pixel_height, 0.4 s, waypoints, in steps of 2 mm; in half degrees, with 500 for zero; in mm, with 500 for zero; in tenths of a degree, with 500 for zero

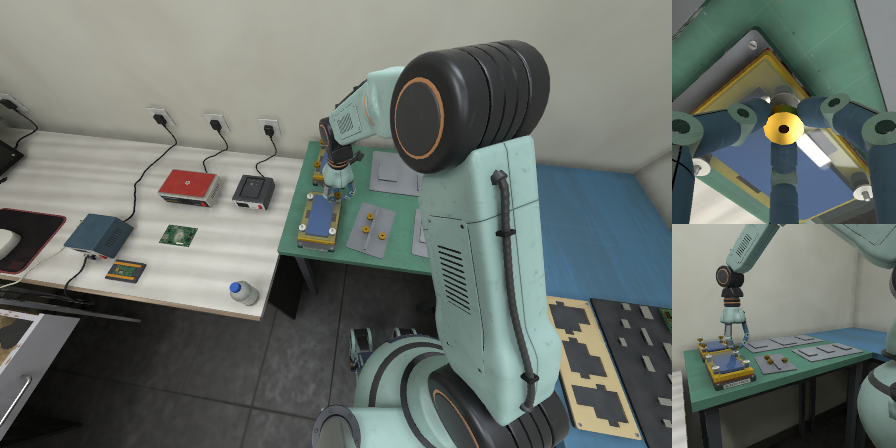R 6 605 448, 0 100 0, 22 0 -98, 19, tips 0 -18 146, 16 9 146, -14 8 146. Base. Camera 1503, 0 87 49, 100 0 0

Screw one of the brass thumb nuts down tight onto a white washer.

R337195447500500500485t500509496i491493495m509494496
